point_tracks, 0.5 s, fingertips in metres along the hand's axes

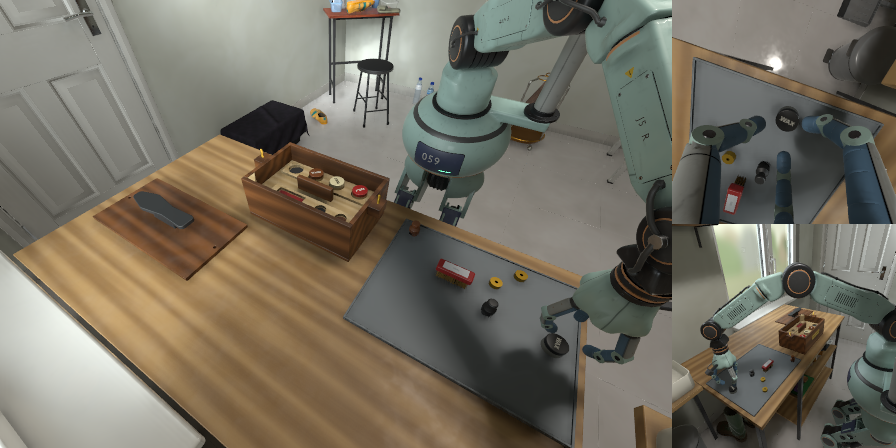R 399 177 502, 8 64 76, -68 59 -43, 48, tips 0 -32 146, 27 16 146, -28 16 146. Base. Camera 561, 1 -69 -72
0: (620.4, 296.1, 0.411)
1: (580.9, 314.4, 0.516)
2: (567.1, 344.8, 0.487)
3 thumb: (0.000, -0.032, 0.146)
4 index: (0.027, 0.016, 0.146)
5 middle: (-0.028, 0.016, 0.146)
base: (0.000, 0.000, 0.000)

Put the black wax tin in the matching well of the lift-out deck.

0: (613.2, 301.1, 0.419)
1: (576.7, 318.3, 0.525)
2: (562.6, 349.0, 0.495)
3 thumb: (0.000, -0.033, 0.146)
4 index: (0.028, 0.016, 0.146)
